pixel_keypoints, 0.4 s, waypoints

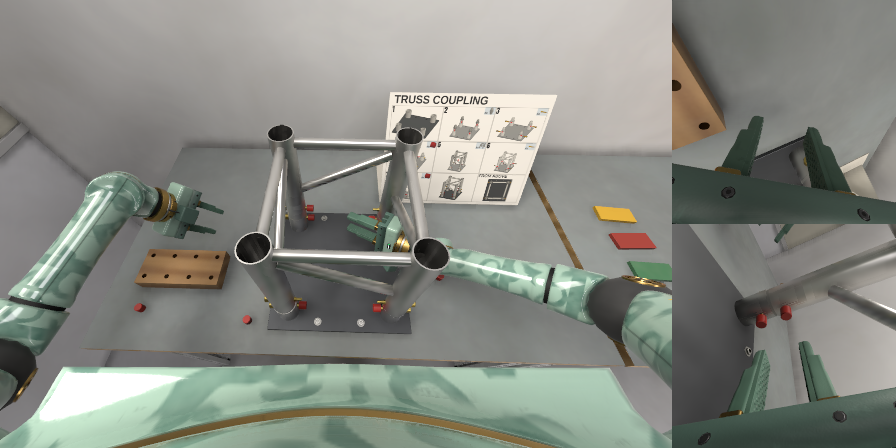R 42 -3 645, -86 -36 37, -2 -68 -73, 31. L -308 -9 651, 40 21 89, 34 -94 7, 42. Base. Head 0 57. Camera 635, 0 -54 -84

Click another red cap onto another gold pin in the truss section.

R594525499544513490546492490 L294500438344495468326523468 B500500500
